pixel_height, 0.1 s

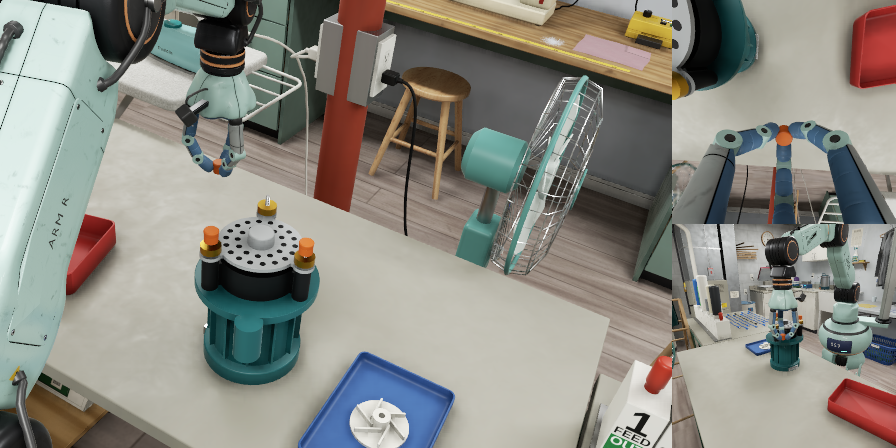R -104 522 860, 1 100 0, -61 0 79, 13, tips 0 -15 146, 13 7 147, -12 7 146. Base. Camera 733, 8 58 81, 99 -13 0

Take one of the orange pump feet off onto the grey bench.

R217190158501513501488t500509496i487492493m513494493 B500500500
